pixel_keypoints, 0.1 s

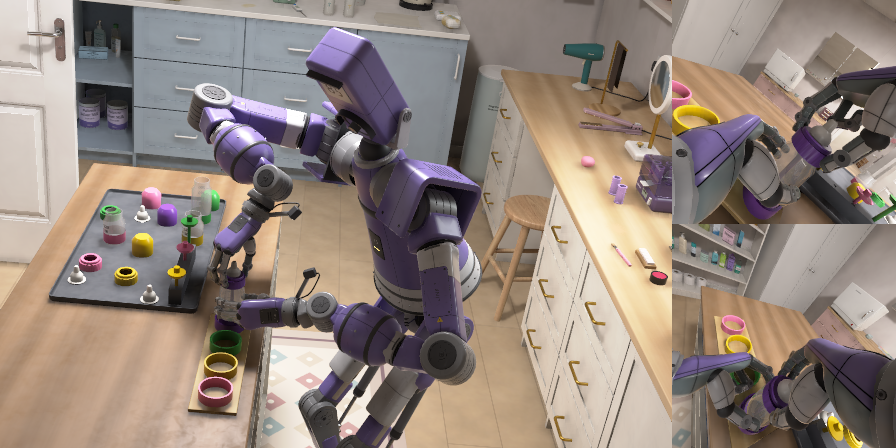R -223 115 1949, -11 89 45, -73 24 -64, 46, tips 13 16 124, 24 76 125, 7 78 125, -10 43 55. L -226 170 1974, -61 -12 78, 78 -21 58, 49, tips 14 -16 124, 24 -80 126, 6 -80 126, -11 -43 56. Base. Camera 1155, 10 -88 -46

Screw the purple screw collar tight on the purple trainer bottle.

R401504499409571498386581501t500499500i500501500m501500500r500500500 L428629499410608498386619500t500501500i500499500m500499500r500500500 B500500500
